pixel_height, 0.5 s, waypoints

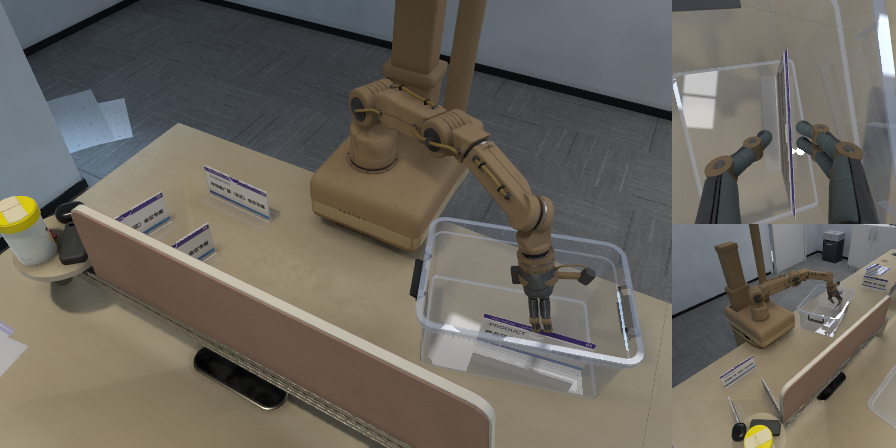R 370 816 560, 26 92 -28, -36 -17 -92, 24, tips 0 -19 122, 10 19 123, -10 19 123. Camera 949, -1 71 70, 100 1 0

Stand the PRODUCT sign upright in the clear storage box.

R544319123500500499501t500500500i500499500m500500500
